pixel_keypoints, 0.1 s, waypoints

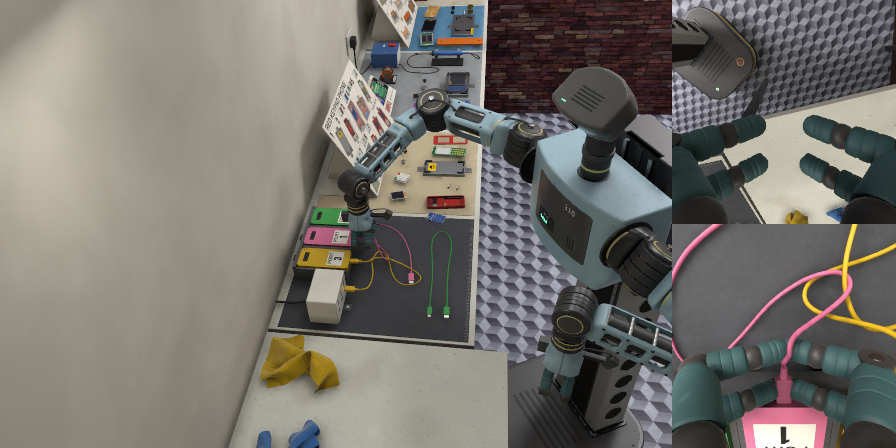R 88 58 1865, 18 74 65, -19 67 -72, 0, tips 19 -3 108, 19 6 110, -19 11 108, -19 -11 108. L 438 315 1266, 10 74 66, -44 63 -64, 26, tips 19 21 109, 19 -21 109, -19 -21 109, -19 21 109. Base. Camera 1321, -11 -74 -66

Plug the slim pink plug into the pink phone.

R522482501528525501527532501t500515484i500476470m500477476r500522476 L726681501716748502720725499t500500500i500501500m500500500r500500500
